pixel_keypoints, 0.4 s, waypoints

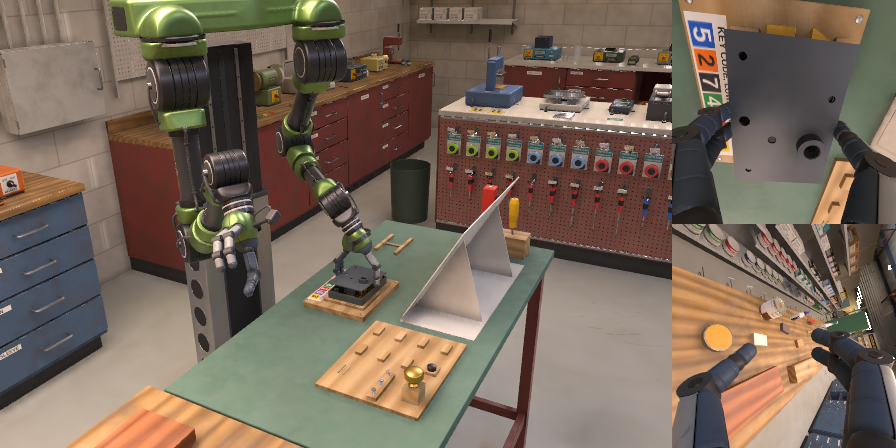R -176 93 1111, 6 70 -72, -40 -64 -66, 60, tips 0 -39 145, 12 38 146, -12 38 146. L 64 157 1816, 3 93 38, 87 17 -47, 103, tips 0 61 145, 12 -59 146, -12 -59 146. Base. Camera 1760, -3 -93 -38

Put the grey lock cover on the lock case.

R405506500413596502389555498t500499500i500500500m500501501 L520523501537584502504573499t500482501i500515501m500513502
